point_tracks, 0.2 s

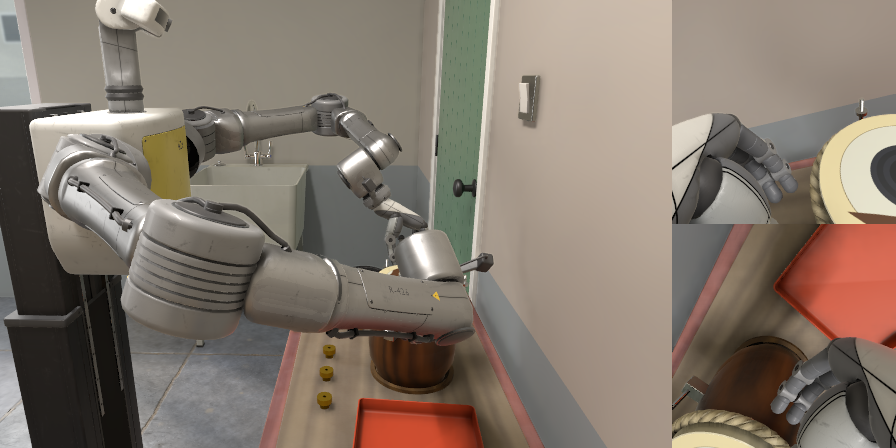R 147 138 873, 5 -11 99, 0 99 11, 39, tips 14 23 134, 26 78 135, 7 78 136, -11 43 72. L 157 87 1078, 1 100 -6, -99 0 -17, 32, tips 15 -26 134, 25 -74 135, 6 -75 135, -11 -44 71. Base. Camera 595, -1 -96 -28
0: (428.2, 322.9, 0.754)
1: (419.3, 285.0, 0.870)
2: (418.6, 317.9, 0.877)
3: (0.014, 0.023, 0.134)
4: (0.026, 0.078, 0.135)
5: (0.007, 0.078, 0.136)
6: (-0.011, 0.043, 0.072)
10: (407.0, 207.8, 1.085)
11: (396.2, 263.2, 1.073)
12: (419.4, 263.0, 1.082)
13: (0.015, -0.026, 0.134)
14: (0.025, -0.074, 0.135)
15: (0.006, -0.075, 0.135)
16: (-0.011, -0.044, 0.071)
base: (0.000, 0.000, 0.000)

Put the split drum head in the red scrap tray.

0: (427.1, 318.4, 0.768)
1: (418.5, 281.8, 0.884)
2: (417.8, 314.1, 0.891)
5: (0.007, 0.079, 0.136)
10: (407.9, 208.7, 1.077)
11: (396.7, 264.6, 1.065)
12: (420.2, 264.4, 1.074)
13: (0.014, -0.026, 0.134)
14: (0.025, -0.075, 0.135)
